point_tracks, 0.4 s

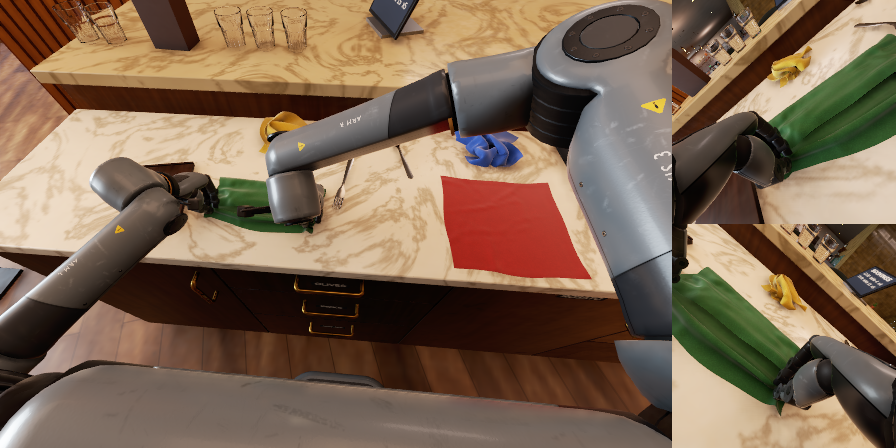R -71 -11 621, 0 57 82, 7 -82 57, 0, tips 17 38 124, 24 52 125, 6 48 125, -13 47 121. L -300 -35 637, 0 56 83, -8 83 -56, 0, tips 18 -46 120, 25 -59 124, 6 -56 123, -13 -53 121. Base. Head 5 56. Camera 528, 0 -56 -83
0: (298.5, 181.9, 0.523)
1: (303.8, 221.7, 0.616)
2: (305.0, 214.7, 0.627)
3: (0.017, 0.038, 0.124)
4: (0.024, 0.052, 0.125)
5: (0.006, 0.048, 0.125)
6: (-0.013, 0.047, 0.121)
10: (185.2, 171.8, 0.538)
11: (206.9, 211.5, 0.631)
12: (209.8, 204.8, 0.643)
13: (0.018, -0.046, 0.120)
14: (0.025, -0.059, 0.124)
15: (0.006, -0.056, 0.123)
16: (-0.013, -0.053, 0.121)
base: (0.000, 0.000, 0.000)
head: (0.083, 0.974)

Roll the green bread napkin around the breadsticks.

0: (298.2, 169.5, 0.505)
1: (303.6, 212.8, 0.597)
2: (304.9, 205.7, 0.609)
3: (0.021, 0.070, 0.110)
4: (0.022, 0.031, 0.115)
5: (0.006, 0.039, 0.119)
10: (180.3, 161.3, 0.520)
11: (203.2, 204.3, 0.613)
12: (206.3, 197.6, 0.624)
13: (0.020, -0.063, 0.112)
14: (0.024, -0.043, 0.118)
15: (0.006, -0.050, 0.120)
